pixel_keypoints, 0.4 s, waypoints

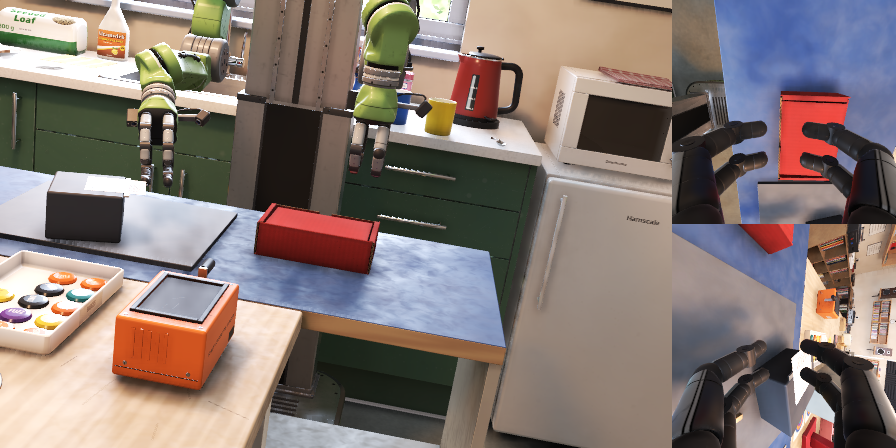R -299 -92 1366, 12 78 -61, 16 -62 -76, 37, tips 19 -26 147, 18 26 147, -18 27 147, -18 -26 147. L 50 -85 1379, -14 95 27, -11 26 -96, 34, tips 18 25 130, 18 -25 130, -18 -25 130, -18 25 131. Base. Camera 452, 14 -95 -29

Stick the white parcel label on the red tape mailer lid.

R320347499316442502318407499t500499499i500500499m500499499r500500499 L540319500527429502530420499t500501500i500500500m500500500r500500500 B500500500
